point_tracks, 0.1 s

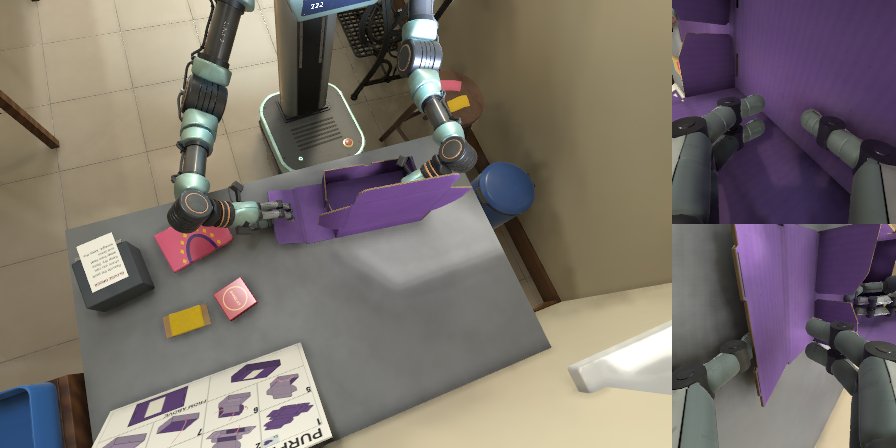R -137 -14 897, 69 5 72, 68 -38 -63, 37, tips 0 -28 146, 12 26 147, -12 26 147. L 119 -41 947, -71 52 47, 54 -3 84, 30, tips 0 23 144, 12 -24 146, -12 -24 146. Base. Camera 895, 11 -33 -94
0: (238.4, 214.5, 0.811)
1: (274.3, 221.8, 0.915)
2: (287.4, 213.0, 0.880)
3: (0.000, -0.028, 0.146)
4: (0.012, 0.026, 0.147)
5: (-0.012, 0.026, 0.147)
10: (417.0, 181.8, 0.890)
11: (383.8, 207.8, 0.968)
12: (375.7, 207.6, 0.926)
13: (0.000, 0.023, 0.144)
14: (0.012, -0.024, 0.146)
15: (-0.012, -0.024, 0.146)
base: (0.000, 0.000, 0.000)

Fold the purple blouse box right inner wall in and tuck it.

0: (245.1, 209.0, 0.786)
1: (281.2, 217.2, 0.890)
2: (295.1, 207.9, 0.854)
10: (414.9, 185.4, 0.914)
11: (384.4, 209.9, 1.005)
12: (371.4, 209.8, 0.933)
13: (0.000, 0.058, 0.146)
